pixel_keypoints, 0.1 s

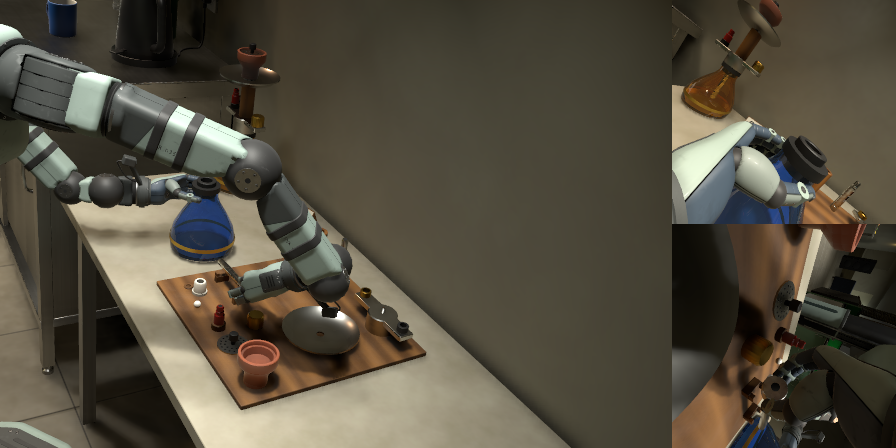R -163 126 1385, -43 13 89, -86 23 -45, 25, tips 12 18 105, 20 55 105, 6 55 105, -9 36 47. L -270 -62 1554, 91 30 -29, -40 38 -83, 46, tips 14 -5 104, 18 -62 105, 5 -65 105, -9 -72 102. Base. Camera 834, 15 -87 -46

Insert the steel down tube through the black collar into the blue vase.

R431581497419586495404592500t502524493i498488496m499488495r500500500 L322432502363464507376452499t496456487i498524493m499512496r500505499 B500500500
